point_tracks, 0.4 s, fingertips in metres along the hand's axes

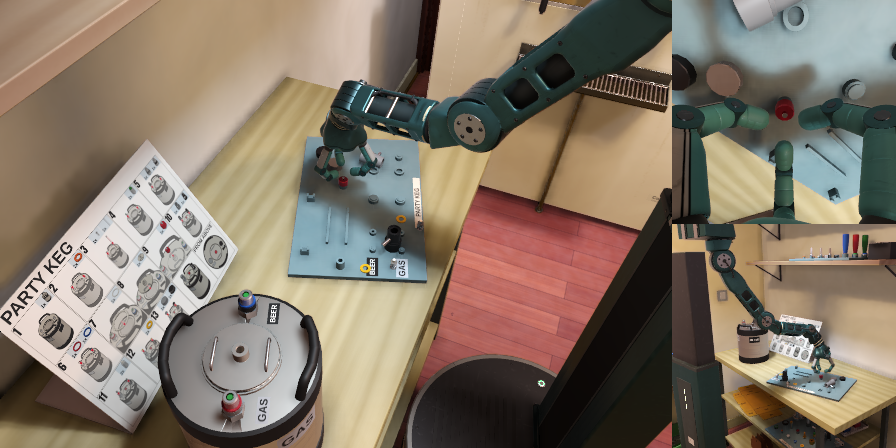R 15 -112 1265, 0 68 73, 21 72 -67, 31, tips 0 -24 136, 20 12 136, -21 12 136. Base. Camera 1705, 0 -68 -73
0: (342.7, 127.5, 1.177)
1: (339.6, 164.0, 1.282)
2: (344.6, 179.4, 1.248)
3 thumb: (0.000, -0.024, 0.136)
4 index: (0.020, 0.012, 0.136)
5 middle: (-0.021, 0.012, 0.136)
base: (0.000, 0.000, 0.000)

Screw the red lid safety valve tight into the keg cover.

0: (343.0, 136.0, 1.193)
1: (339.9, 171.4, 1.298)
2: (344.9, 186.7, 1.264)
